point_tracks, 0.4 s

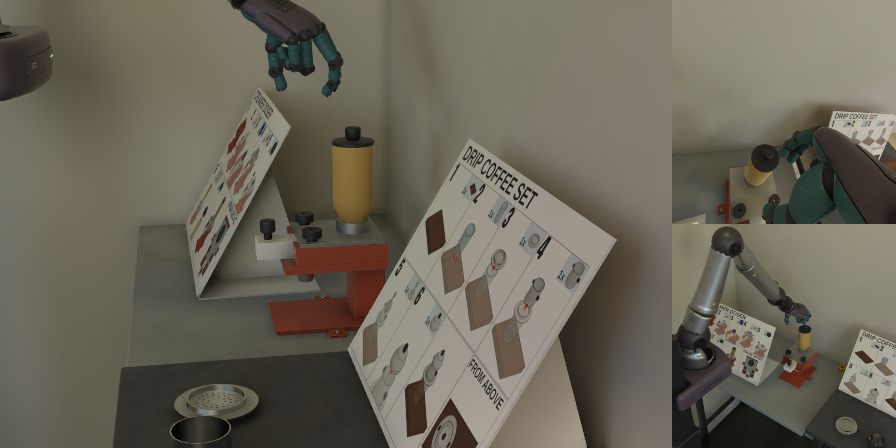R -43 -195 1431, 12 88 46, 89 11 -44, 60, tips 15 9 124, 23 84 126, 6 84 125, -10 40 65, -21 39 60. Base. Camera 509, -1 -96 -28
0: (291.9, -2.9, 1.375)
1: (279.1, 80.5, 1.449)
2: (329.8, 83.3, 1.414)
3: (0.015, 0.009, 0.124)
4: (0.023, 0.084, 0.126)
5: (0.006, 0.084, 0.125)
6: (-0.010, 0.040, 0.065)
7: (-0.021, 0.039, 0.060)
base: (0.000, 0.000, 0.000)

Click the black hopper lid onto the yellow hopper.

0: (264.3, -8.8, 1.375)
1: (254.7, 73.9, 1.451)
2: (303.7, 77.0, 1.414)
4: (0.024, 0.085, 0.125)
6: (-0.010, 0.040, 0.066)
7: (-0.022, 0.040, 0.059)
